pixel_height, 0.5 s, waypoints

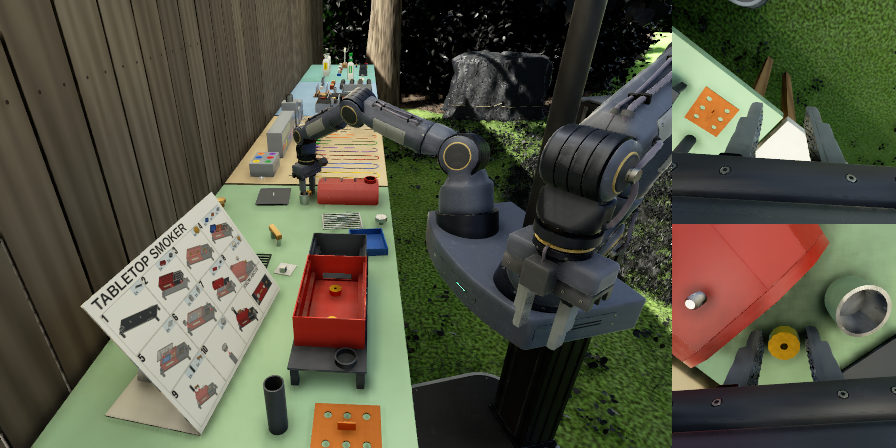R -112 661 1449, -1 100 0, -62 0 -79, 38. L 256 379 410, 0 100 0, 55 0 -84, 38. Base. Camera 675, 0 48 88, 100 1 0

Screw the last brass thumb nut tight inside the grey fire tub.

R307189023500500500478 L537326296 B500500500
